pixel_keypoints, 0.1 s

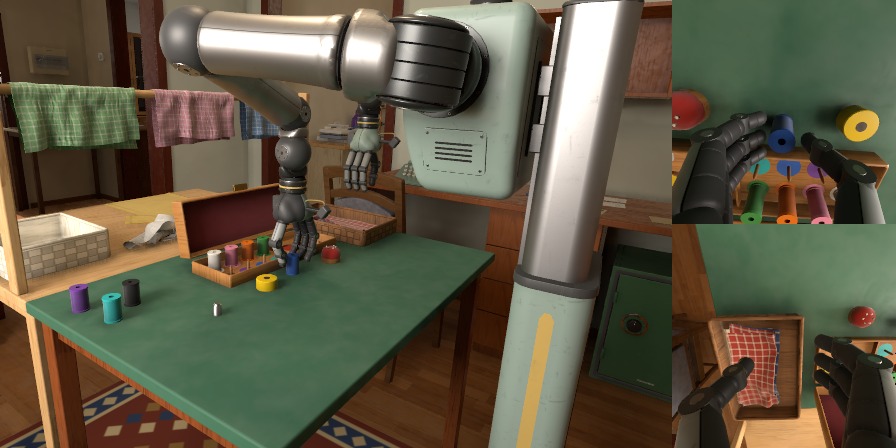R 79 -113 1222, -4 96 26, -52 20 -83, 69, tips 0 -44 145, 23 43 146, 0 43 147, -23 43 146. L -100 71 1010, -4 96 27, -59 20 -78, 39, tips 0 29 145, 23 -28 147, 0 -28 147, -23 -27 146. Base. Camera 389, 4 -96 -27

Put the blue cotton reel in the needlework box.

R530371500536434503519440497t500500500i500500500m500500500r500500500 L456468500447550503463541498t500500500i500500500m500500500r500499500 B500500500
